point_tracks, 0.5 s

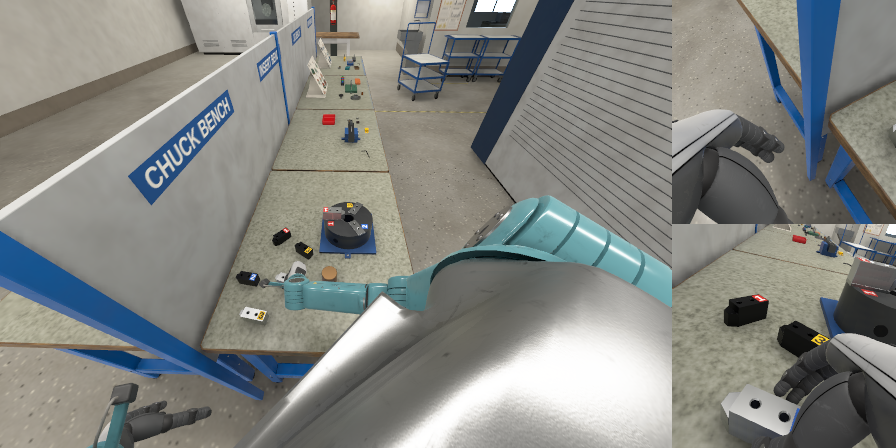R -166 195 789, -45 49 74, 32 -69 65, 43, tips 15 20 124, 21 77 125, 4 78 125. L -276 331 395, 41 31 86, 91 -24 -35, 96, tips 15 12 123, 21 -106 124, 4 -106 125. Base. Head -45 47. Camera 743, 0 -69 -73
0: (299.1, 266.5, 0.700)
1: (283.6, 286.1, 0.768)
2: (291.8, 271.0, 0.809)
3: (0.015, 0.020, 0.124)
4: (0.021, 0.077, 0.125)
5: (0.004, 0.078, 0.125)
10: (85.9, 448.4, 0.292)
11: (201.8, 412.4, 0.375)
12: (158.0, 409.2, 0.415)
13: (0.015, 0.012, 0.123)
14: (0.021, -0.106, 0.124)
15: (0.004, -0.106, 0.125)
base: (0.000, 0.000, 0.000)
head: (-0.782, 0.814)

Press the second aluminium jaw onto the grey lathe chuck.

0: (298.1, 267.5, 0.707)
1: (284.0, 284.6, 0.782)
2: (289.8, 273.9, 0.811)
3: (0.015, 0.025, 0.124)
4: (0.021, 0.069, 0.125)
5: (0.004, 0.064, 0.125)
10: (86.0, 448.4, 0.292)
11: (201.9, 412.4, 0.375)
12: (158.1, 409.2, 0.415)
head: (-0.780, 0.815)
